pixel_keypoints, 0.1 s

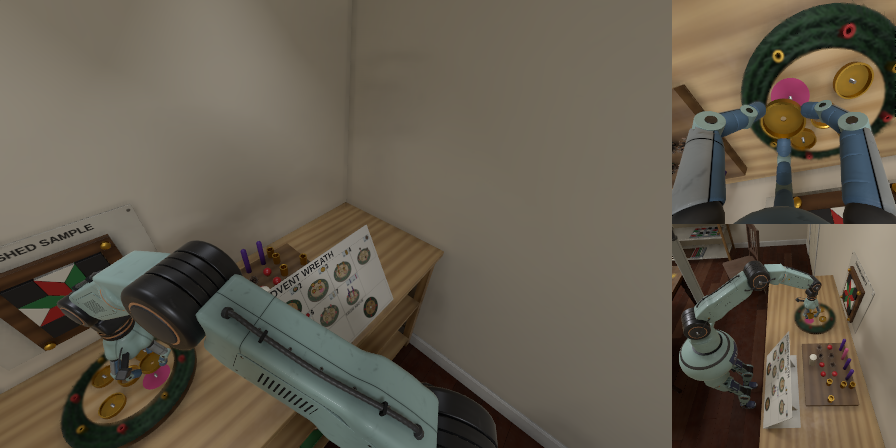R -476 349 652, 0 80 61, -100 -2 2, 47, tips 0 -32 146, 27 15 146, -28 16 146. Base. Camera 782, 0 -80 -60

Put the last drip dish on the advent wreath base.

R293679520325714518305714517t500512496i486491494m514492495 B500500500
